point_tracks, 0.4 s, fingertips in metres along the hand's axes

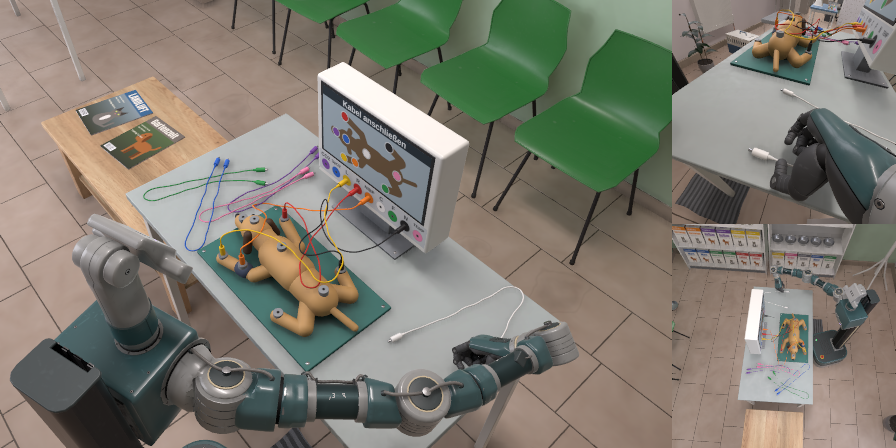R 287 337 1281, -37 82 44, -63 -57 52, 12, tips 17 28 106, 17 66 108, 6 44 74, -10 40 66, -22 39 59. Base. Camera 1209, 0 -67 -74
0: (492.0, 336.3, 1.228)
1: (470.7, 381.3, 1.273)
2: (459.7, 370.8, 1.290)
3 thumb: (0.017, 0.028, 0.106)
4 index: (0.017, 0.066, 0.108)
5 middle: (0.006, 0.044, 0.074)
6 ring: (-0.010, 0.040, 0.066)
7 little: (-0.022, 0.039, 0.059)
base: (0.000, 0.000, 0.000)

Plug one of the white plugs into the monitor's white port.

0: (489.4, 334.4, 1.231)
1: (468.2, 379.3, 1.276)
2: (457.3, 368.9, 1.293)
4 index: (0.017, 0.066, 0.107)
7 little: (-0.021, 0.040, 0.058)
base: (-0.001, -0.003, 0.000)
